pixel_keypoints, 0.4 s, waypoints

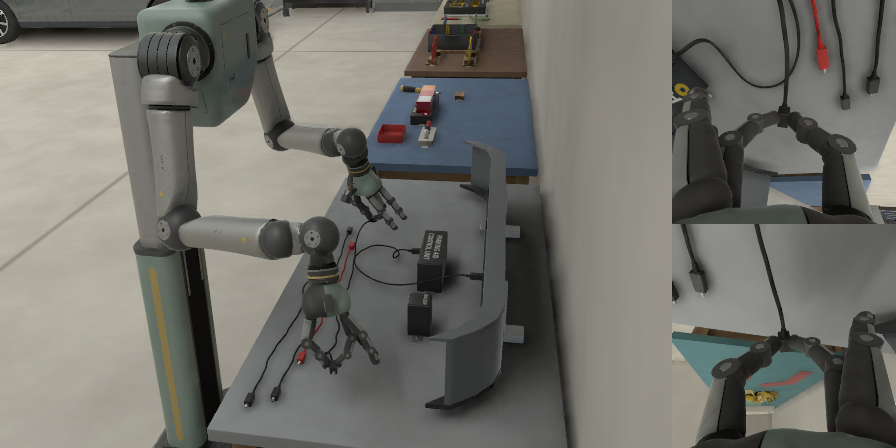R -8 255 1346, 10 99 7, 99 -11 10, 6, tips 0 -12 143, 23 83 144, 0 12 146, -23 78 145. L 99 -24 1941, 26 78 57, -77 -19 61, 6, tips 0 12 143, 23 -87 141, 0 -12 145, -23 -87 141. Base. Camera 896, -4 -91 -42

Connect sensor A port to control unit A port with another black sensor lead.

R516567520527657522536652527t500534478i500505496m500451458r500500500 L525428493539482485543485486t500467477i500500500m500549458r500500500 B500500500
